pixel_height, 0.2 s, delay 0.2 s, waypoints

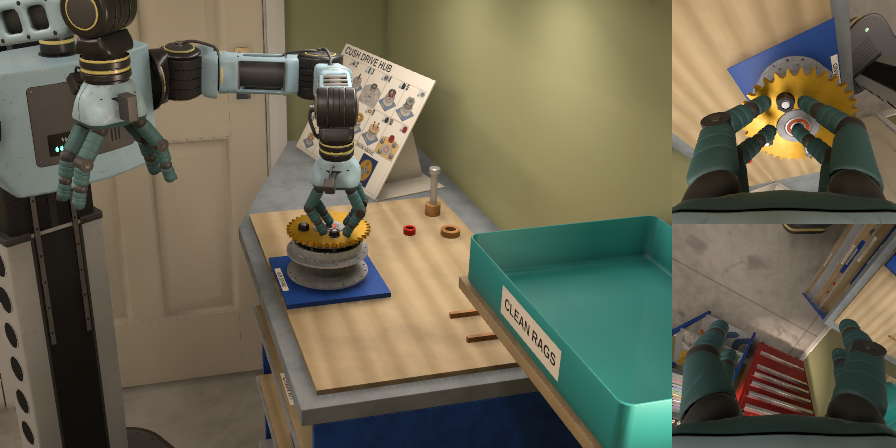R -277 414 1046, 0 100 0, 72 0 69, 112, tips 19 -66 131, 19 66 131, -19 66 131, -19 -66 131. L 2 648 1432, 0 100 7, -99 -1 15, 26, tips 19 21 131, 19 -21 131, -19 -16 130, -19 17 130. Base. Camera 785, 0 41 91, 100 0 0

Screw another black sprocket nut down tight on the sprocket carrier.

R117180372500500500500 L326225137500375500497t500498500i500501500m500497500r500502501 B500500500
